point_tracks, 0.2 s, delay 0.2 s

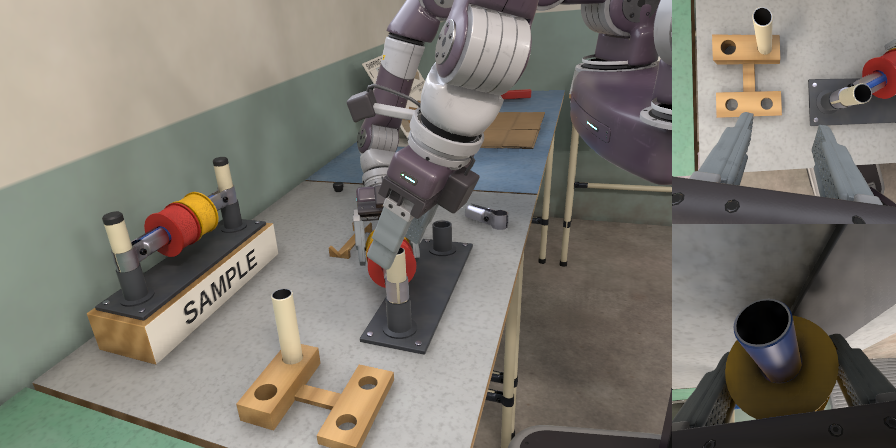R 92 54 887, 6 95 -32, 100 -8 -5, 81. L 69 19 574, -25 75 62, 59 -39 71, 56. Base. Camera 476, -10 -91 -41
0: (381.7, 190.1, 0.926)
1: (358.6, 256.5, 0.890)
2: (417.2, 252.0, 0.885)
10: (436.2, 150.8, 0.500)
11: (413.0, 226.5, 0.601)
12: (378.6, 254.8, 0.547)
base: (0.000, 0.000, 0.000)

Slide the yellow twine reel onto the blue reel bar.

0: (381.6, 191.0, 0.929)
1: (361.5, 256.9, 0.893)
2: (414.1, 252.8, 0.889)
10: (436.2, 150.9, 0.500)
11: (413.1, 226.5, 0.601)
12: (378.6, 254.9, 0.547)
